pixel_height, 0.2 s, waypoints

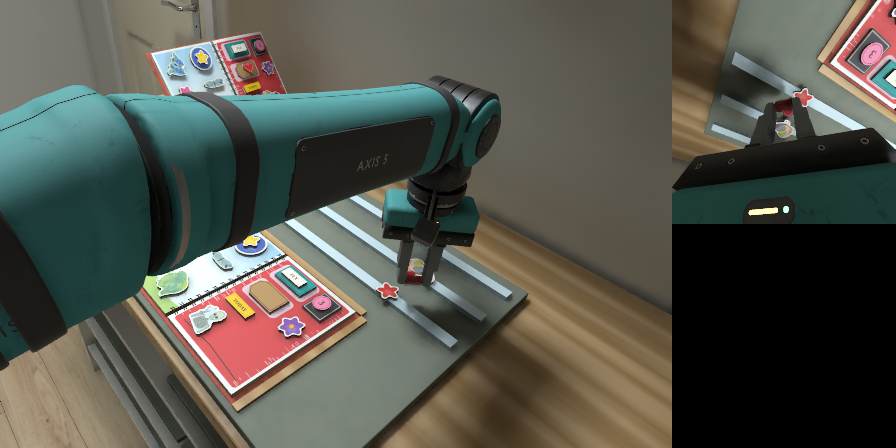R 144 415 468, 0 100 0, -100 0 6, 24. Camera 492, 5 59 81, 100 -9 0

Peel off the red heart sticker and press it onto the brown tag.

R321272076500500500476
